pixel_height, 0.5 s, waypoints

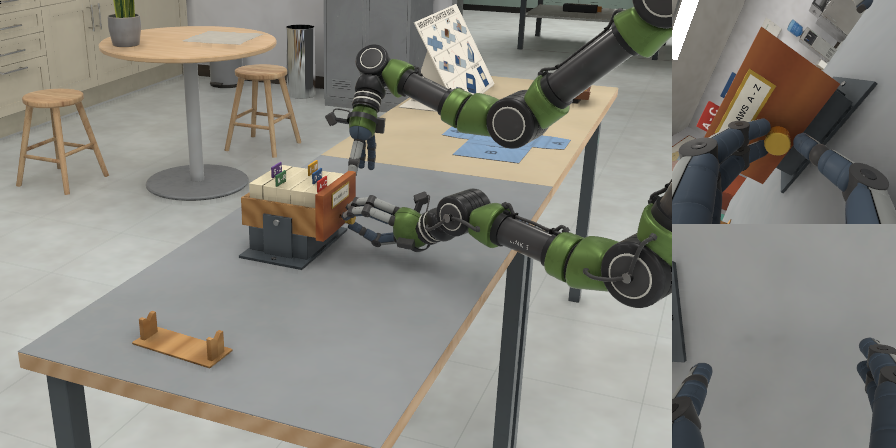R 49 619 1820, -8 100 2, 25 0 97, 126, tips 0 -79 143, 12 78 145, -12 77 145. L 34 620 1557, -91 0 41, 19 88 42, 22, tips 0 18 144, 12 -21 146, -12 -21 147. Base. Camera 691, 0 37 93, 100 0 0

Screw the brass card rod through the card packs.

R358173072t500499500i500501500m500500500 L353218073586500462497t500500500i500502500m500503500 B500500500
